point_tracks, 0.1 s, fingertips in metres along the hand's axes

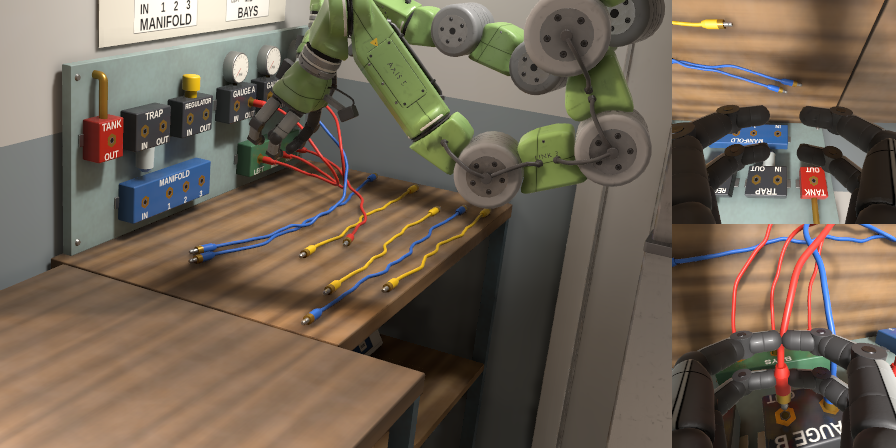R -53 -244 1973, -17 98 13, -44 5 -89, 0, tips 18 -9 130, 18 6 131, -18 9 129, -18 -14 129. L -98 -115 1491, -45 76 46, -45 25 -86, 23, tips 19 19 131, 18 -19 131, -18 -20 131, -18 20 131. Base. Camera 589, 9 -94 -32
0: (318.6, 44.4, 1.956)
1: (311.1, 103.6, 1.981)
2: (306.6, 102.9, 1.964)
3 thumb: (0.018, -0.009, 0.130)
4 index: (0.018, 0.006, 0.131)
5 middle: (-0.018, 0.009, 0.129)
6 ring: (-0.018, -0.014, 0.129)
10: (305.8, 83.9, 1.435)
11: (264.5, 150.9, 1.473)
12: (278.5, 145.7, 1.510)
13 thumb: (0.019, 0.019, 0.131)
14 index: (0.018, -0.019, 0.131)
15 middle: (-0.018, -0.020, 0.131)
16 ring: (-0.018, 0.020, 0.131)
base: (0.000, 0.000, 0.000)

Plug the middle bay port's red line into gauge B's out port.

0: (315.0, 43.8, 1.960)
1: (307.1, 102.9, 1.985)
2: (302.4, 102.2, 1.967)
3 thumb: (0.018, 0.010, 0.116)
4 index: (0.018, -0.023, 0.105)
5 middle: (-0.018, -0.018, 0.108)
6 ring: (-0.018, 0.015, 0.109)
10: (305.5, 84.0, 1.436)
11: (264.3, 151.0, 1.473)
12: (278.3, 145.7, 1.510)
13 thumb: (0.018, 0.020, 0.131)
14 index: (0.018, -0.020, 0.131)
